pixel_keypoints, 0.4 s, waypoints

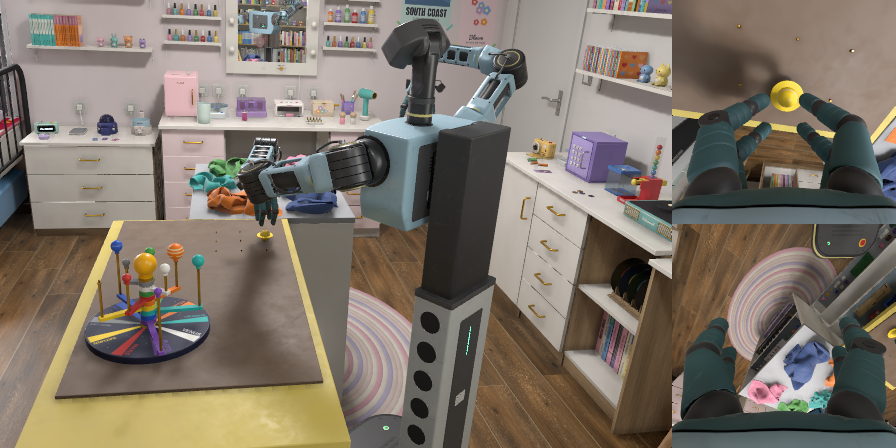R 268 -348 2052, -5 93 36, -67 24 -71, 112, tips 19 -66 131, 19 66 131, -19 66 131, -19 -66 131. L -217 -16 1915, -5 93 35, -34 -35 88, 29, tips 19 23 131, 19 -23 131, -19 -22 131, -19 23 131. Base. Camera 766, 5 -93 -36

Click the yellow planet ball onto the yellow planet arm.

R583287500i500500500m500500500 L428456510426507508430514513t500500500i500500500m500499500r500500500 B500500500
